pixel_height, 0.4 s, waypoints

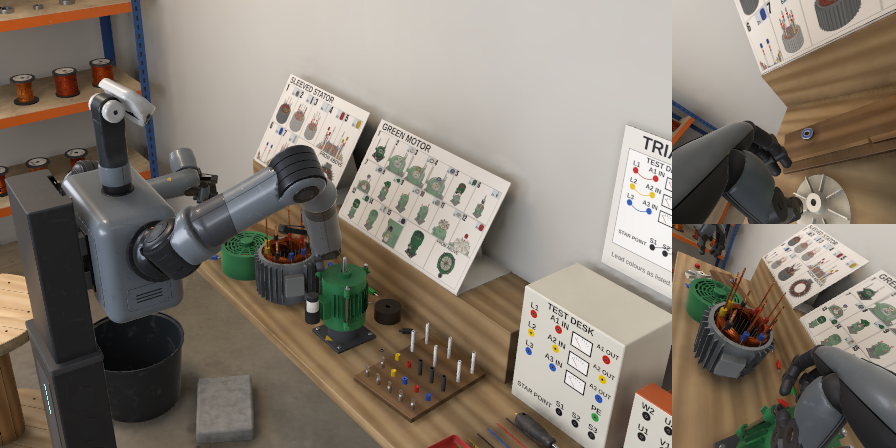R -31 1105 1801, 0 100 1, 20 -1 98, 7, tips 16 29 108, 25 61 109, 6 44 75, -13 40 67. L -383 1174 2235, 0 100 -1, -22 -1 -98, 36, tips 17 -20 123, 26 -73 125, 6 -73 125, -13 -40 67. Base. Camera 1292, 0 48 88, 100 0 0

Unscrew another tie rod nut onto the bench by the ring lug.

R322266185498543500497t501503499i500500500m500500500r500500499 L206208119500500500499t500500500i500501500m500500500r500500500 B500500500
